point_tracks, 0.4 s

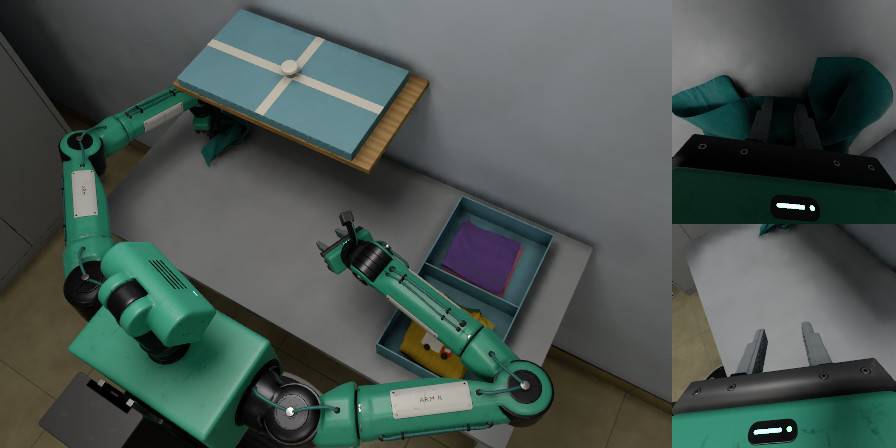R -13 37 1401, -42 -22 88, 80 -55 25, 43. L -383 -289 1868, 8 41 91, 6 -91 41, 27. Base. Camera 1452, -8 -50 -86
0: (352.4, 252.0, 1.296)
1: (318.6, 246.3, 1.393)
2: (340.1, 231.3, 1.409)
10: (201.7, 108.3, 1.759)
11: (213.6, 124.4, 1.878)
12: (211.4, 137.2, 1.859)
base: (0.000, 0.000, 0.000)

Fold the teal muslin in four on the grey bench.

0: (352.3, 251.9, 1.296)
1: (318.5, 246.2, 1.393)
2: (340.0, 231.2, 1.409)
10: (202.2, 106.4, 1.764)
11: (214.4, 120.7, 1.886)
12: (211.6, 137.2, 1.861)
